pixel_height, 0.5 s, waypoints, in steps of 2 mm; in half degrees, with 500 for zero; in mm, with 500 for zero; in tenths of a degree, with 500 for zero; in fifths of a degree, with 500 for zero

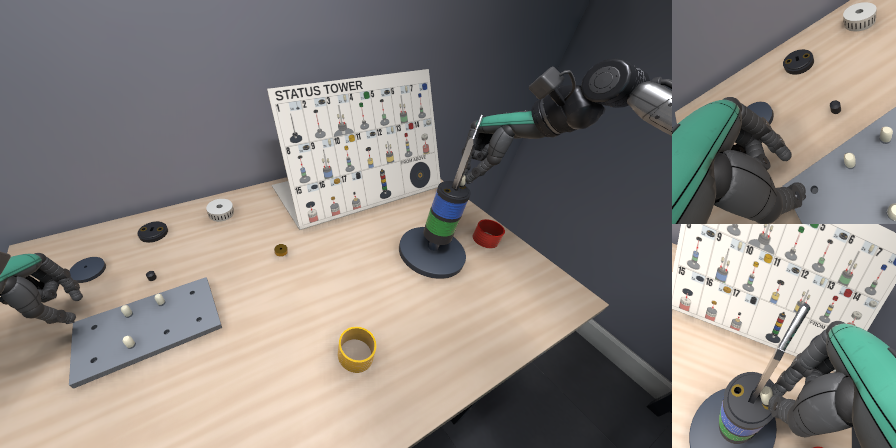R 250 299 479, -27 96 -12, -39 0 92, 0, tips 14 39 124, 17 51 125, 7 44 65, -10 43 58, -22 41 52. L -381 429 272, 27 96 9, 30 0 -95, 13, tips 15 -27 125, 15 -66 126, 6 -44 74, -10 -40 66, -21 -39 60. Base. Head -16 32. Camera 1255, 3 67 74, 100 -5 0

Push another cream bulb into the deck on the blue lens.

R467174478500500500500t502506498i501494498m500500500r500500500l500500500 L068304413500500499501t500501500i500500500m500500500r500500499l500501500 B500501500
